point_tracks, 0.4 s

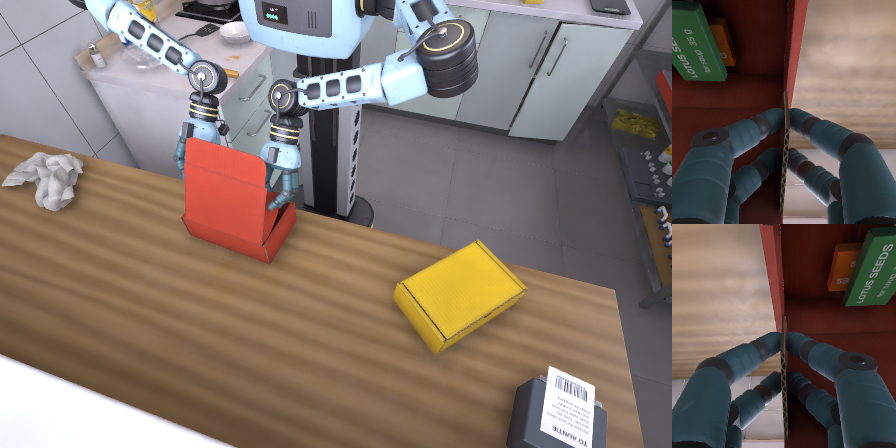R -329 -110 827, -25 92 30, 91 33 -25, 0, tips 19 -7 131, 19 7 131, -19 8 131, -19 -6 131. L -139 -47 780, -21 93 29, 94 28 -20, 0, tips 18 8 131, 19 -6 130, -19 -8 131, -19 6 130. Base. Camera 730, 1 -62 -79
0: (201.1, 124.1, 0.790)
1: (190.5, 174.5, 0.829)
2: (197.5, 177.0, 0.824)
3: (0.019, -0.007, 0.131)
4: (0.019, 0.007, 0.131)
5: (-0.019, 0.008, 0.131)
6: (-0.019, -0.006, 0.131)
10: (281.2, 147.2, 0.745)
11: (276.1, 202.7, 0.778)
12: (267.9, 200.3, 0.782)
13: (0.018, 0.008, 0.131)
14: (0.019, -0.006, 0.130)
15: (-0.019, -0.008, 0.131)
16: (-0.019, 0.006, 0.130)
base: (0.000, 0.000, 0.000)

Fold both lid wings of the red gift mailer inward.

0: (224.2, 137.0, 0.885)
1: (201.8, 179.7, 0.872)
2: (208.5, 182.0, 0.867)
3: (0.019, 0.007, 0.124)
4: (0.019, -0.010, 0.122)
5: (-0.019, -0.013, 0.120)
6: (-0.019, 0.011, 0.122)
10: (296.4, 158.0, 0.840)
11: (282.5, 206.2, 0.822)
12: (274.6, 203.7, 0.826)
13: (0.018, -0.005, 0.125)
14: (0.019, 0.009, 0.122)
15: (-0.019, 0.011, 0.121)
16: (-0.019, -0.010, 0.122)
